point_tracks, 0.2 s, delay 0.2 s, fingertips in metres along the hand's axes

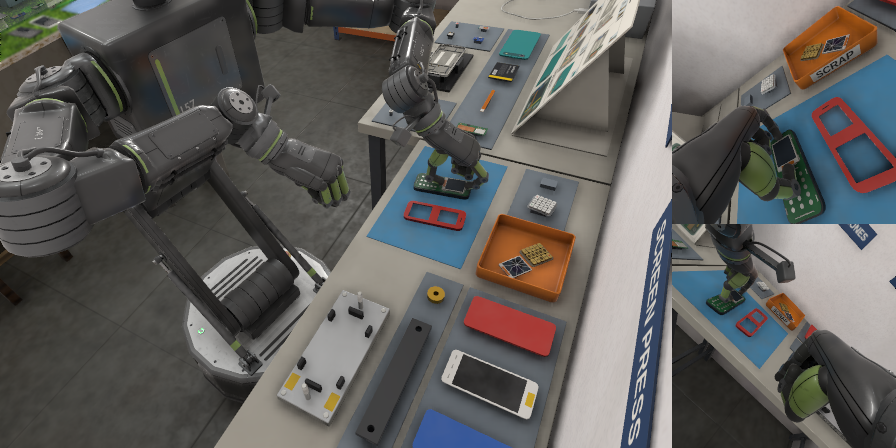R -6 -39 807, 26 69 68, 93 0 -36, 0, tips 21 44 81, 17 48 124, 6 44 75, -10 40 66, -23 39 60. L 233 -73 923, 10 68 72, -93 -19 31, 24, tips 17 -20 107, 17 -73 108, 6 -45 63, -10 -43 56, -22 -42 51. Base. Camera 655, -9 -68 -73
0: (311.0, 144.7, 0.726)
1: (326.2, 200.6, 0.811)
2: (337.0, 200.4, 0.804)
3 thumb: (0.021, 0.044, 0.081)
4 index: (0.017, 0.048, 0.124)
5 middle: (0.006, 0.044, 0.075)
6 ring: (-0.010, 0.040, 0.066)
7 little: (-0.023, 0.039, 0.060)
10: (458.8, 136.2, 0.836)
11: (442.2, 184.1, 0.930)
12: (464.6, 187.8, 0.916)
13 thumb: (0.017, -0.020, 0.107)
14 index: (0.017, -0.073, 0.108)
15 middle: (0.006, -0.045, 0.063)
16 ring: (-0.010, -0.043, 0.056)
17 little: (-0.022, -0.042, 0.051)
base: (0.000, 0.000, 0.000)

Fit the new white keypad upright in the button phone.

0: (311.0, 144.7, 0.726)
1: (326.2, 200.5, 0.811)
2: (337.0, 200.4, 0.804)
3 thumb: (0.022, 0.044, 0.080)
4 index: (0.017, 0.048, 0.125)
10: (458.9, 134.3, 0.833)
11: (441.1, 182.4, 0.928)
12: (466.0, 186.4, 0.913)
13 thumb: (0.016, -0.016, 0.106)
14 index: (0.017, -0.076, 0.108)
15 middle: (0.006, -0.045, 0.062)
16 ring: (-0.010, -0.043, 0.055)
